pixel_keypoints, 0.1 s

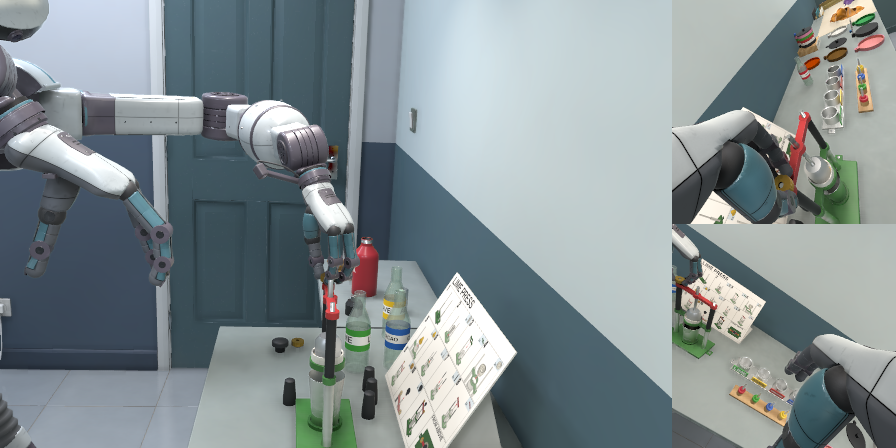R -281 48 799, -4 97 25, 100 3 7, 119, tips 21 -14 152, 30 130 154, 6 130 155. L -18 93 1285, -4 97 25, -63 -22 75, 19, tips 22 -38 153, 30 -76 154, 6 -78 154. Base. Camera 702, 4 -97 -25

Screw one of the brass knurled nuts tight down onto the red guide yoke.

R258410500 L493480501487568497492575503t502472490i499515495m501509497 B500500500
